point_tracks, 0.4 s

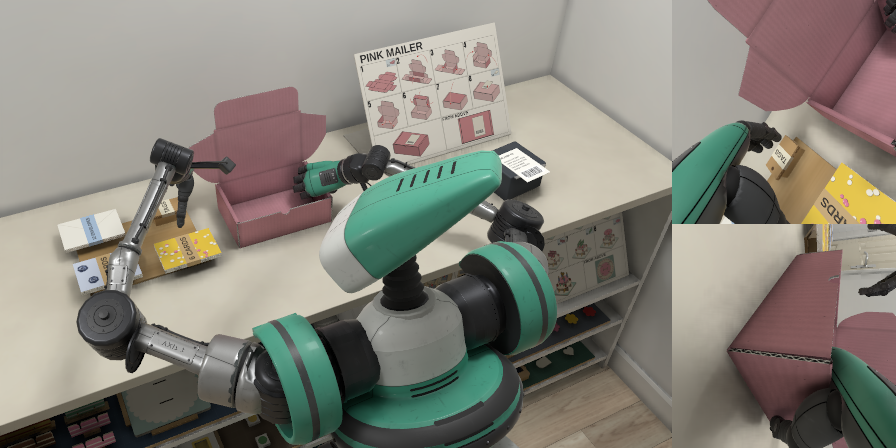R -59 -80 1700, -27 8 96, -93 23 -28, 15, tips 11 29 123, 21 58 124, 5 59 123, -13 61 121, -27 60 110. L -325 -45 1495, -15 75 64, 10 66 -75, 96, tips 15 17 121, 21 -111 121, 4 -111 123, -12 -112 119, -28 -109 99. Base. Camera 1890, 2 -75 -66
0: (323.4, 183.1, 1.585)
1: (317.4, 188.3, 1.705)
2: (303.9, 191.4, 1.695)
3: (0.011, 0.029, 0.123)
4: (0.021, 0.058, 0.124)
5: (0.005, 0.059, 0.123)
6: (-0.013, 0.061, 0.121)
7: (-0.027, 0.060, 0.110)
10: (182.4, 156.0, 1.418)
11: (179.9, 219.8, 1.451)
12: (183.3, 185.1, 1.538)
13: (0.015, 0.017, 0.121)
14: (0.021, -0.111, 0.121)
15: (0.004, -0.111, 0.123)
16: (-0.012, -0.112, 0.119)
17: (-0.028, -0.109, 0.099)
base: (0.000, 0.000, 0.000)

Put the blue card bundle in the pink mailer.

0: (325.6, 170.7, 1.562)
1: (325.2, 178.7, 1.686)
2: (300.3, 184.5, 1.667)
3: (0.014, 0.017, 0.124)
4: (0.021, 0.075, 0.126)
5: (0.005, 0.075, 0.125)
6: (-0.013, 0.077, 0.121)
7: (-0.027, 0.078, 0.110)
10: (155.0, 168.0, 1.397)
11: (159.0, 232.6, 1.433)
12: (157.5, 197.0, 1.517)
13: (0.015, 0.017, 0.120)
15: (0.004, -0.112, 0.122)
